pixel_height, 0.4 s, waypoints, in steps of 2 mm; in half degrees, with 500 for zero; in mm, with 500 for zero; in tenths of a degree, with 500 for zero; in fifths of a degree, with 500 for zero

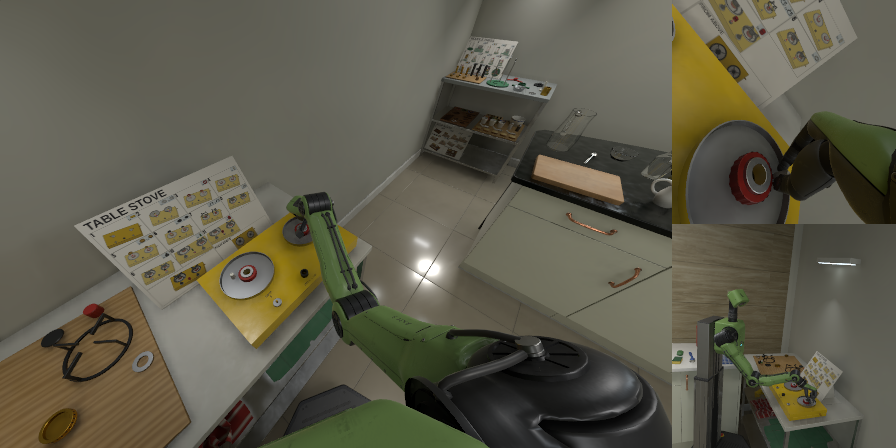R -115 581 547, 14 93 33, -78 -10 62, 0, tips 14 37 124, 16 57 125, 7 45 62, -10 43 56. Base. Head -18 48. Camera 1515, 0 74 67, 100 0 0

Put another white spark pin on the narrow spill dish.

R302221462499499499501t508521492i504478490m500500501r500499500 B500500500
